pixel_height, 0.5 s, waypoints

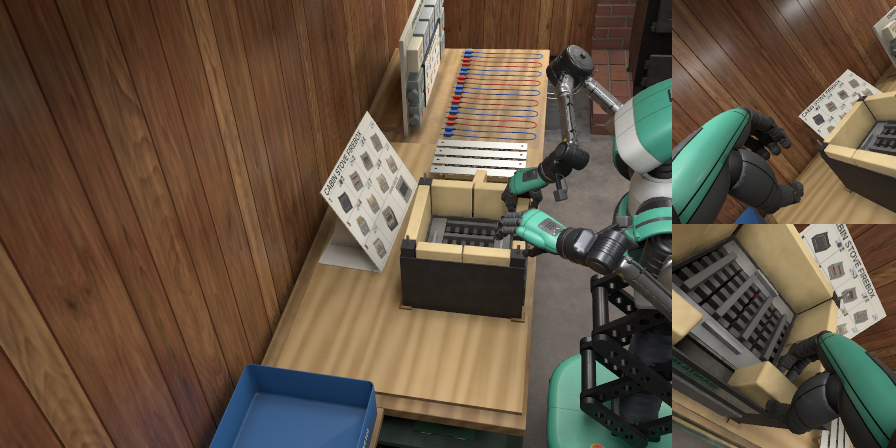R 361 1164 1425, 6 97 24, -97 0 25, 26, tips 16 25 124, 24 67 126, 6 67 125, -10 43 56, -22 42 51. L 268 953 1062, -37 82 44, 53 57 -62, 42, tips 15 -18 125, 22 -75 126, 4 -75 125, -13 -76 122, -28 -77 109. Base. Camera 1360, -7 63 77, 99 11 0

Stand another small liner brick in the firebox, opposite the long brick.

R521212177500500500485t503524493i498485496m500490496r500500500l500500500 L518239407t500500500i500500500m500500500r500500500l500500500
